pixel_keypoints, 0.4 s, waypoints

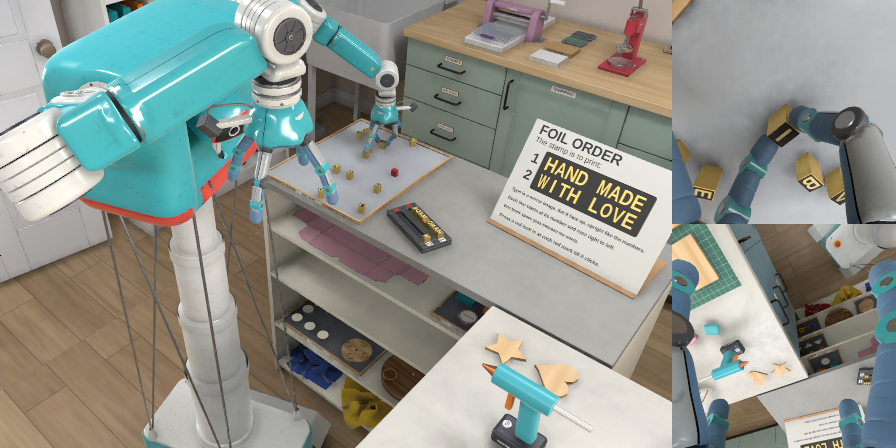R -73 -53 836, -1 79 61, 37 -56 74, 126, tips 0 -73 123, 72 0 123, 0 72 123, -72 0 123. L 144 -254 1915, 0 79 61, 82 35 -45, 16, tips 0 14 124, 96 0 108, 0 -15 123, -96 0 109. Base. Camera 990, 1 -79 -61

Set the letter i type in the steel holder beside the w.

R441318500r500500500 L548322500549376502543373498t500495498i496500503m500506498r503500502 B500500500
